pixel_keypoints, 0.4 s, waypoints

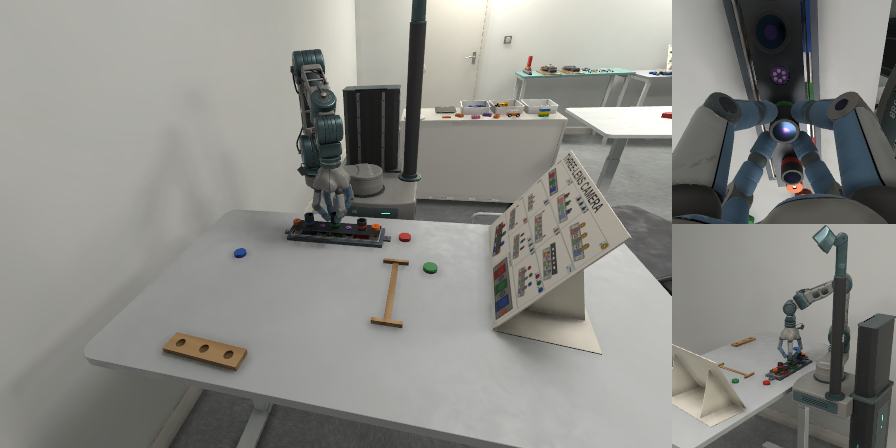R -5 -31 997, 6 86 51, 91 -25 32, 27, tips 0 -22 158, 23 0 158, 0 24 159, -23 0 158. Base. Camera 568, -7 -85 -52

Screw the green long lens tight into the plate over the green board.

R495430501493483515502485487t500511495i484500492m500482491r516500492 B500500500
